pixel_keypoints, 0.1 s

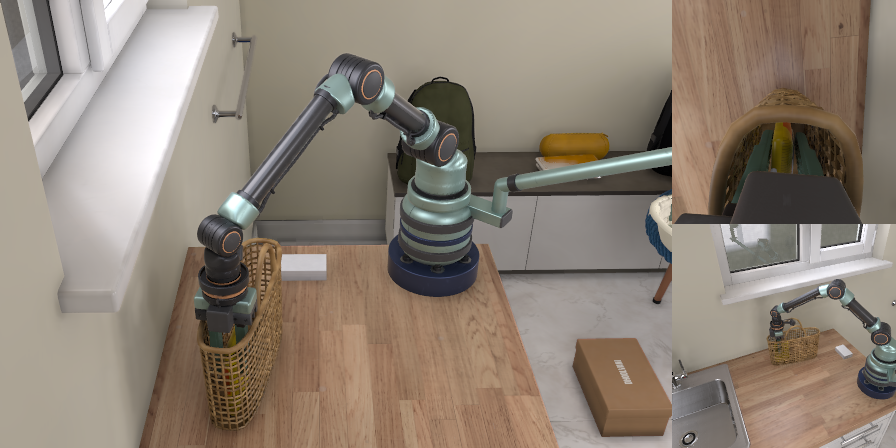R -157 212 1140, -1 85 53, -99 -9 13, 25. Camera 881, 0 -84 -54

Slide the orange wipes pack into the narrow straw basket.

R389614500409712500380707500
